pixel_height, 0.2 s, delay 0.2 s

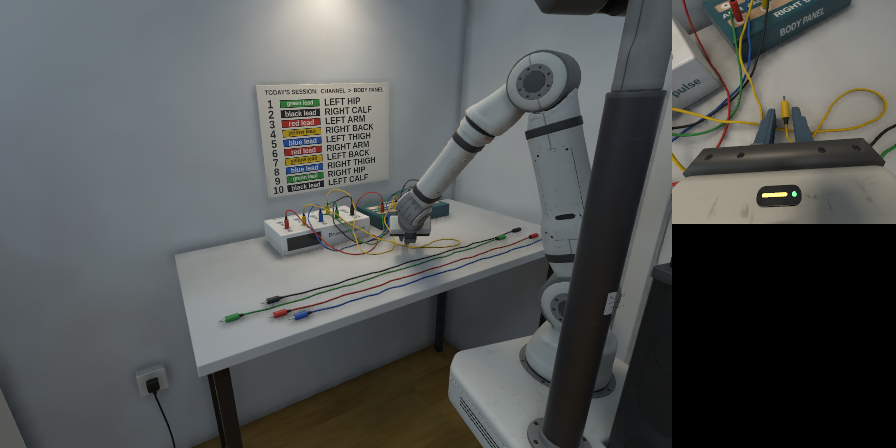R 201 398 1010, 8 65 76, 99 -1 -10, 23. Base. Camera 427, -1 32 95, 100 4 0

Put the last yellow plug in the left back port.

R405239015500497500500 B500500500
